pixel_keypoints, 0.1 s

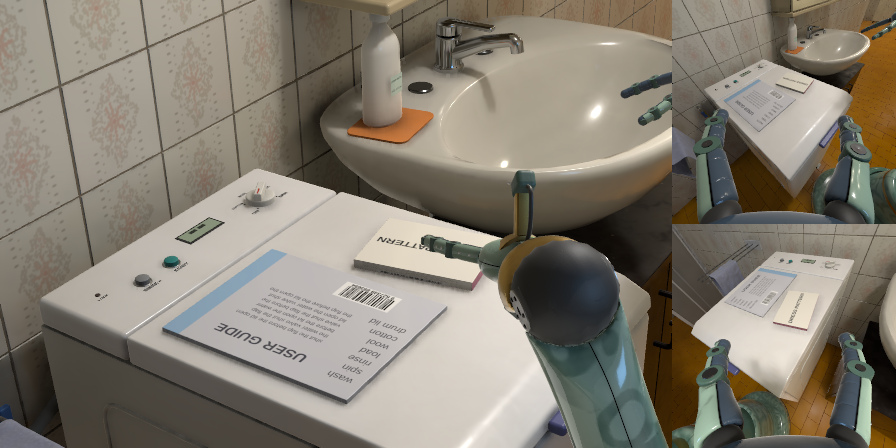R 332 -131 1233, -86 46 24, 5 -39 92, 83, tips 0 -49 96, 0 49 97. L 122 16 879, -13 -16 98, 99 3 14, 83, tips 0 50 96, 0 -49 97. Camera 701, -5 -87 -49

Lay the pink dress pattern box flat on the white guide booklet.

R881242500 L700575499
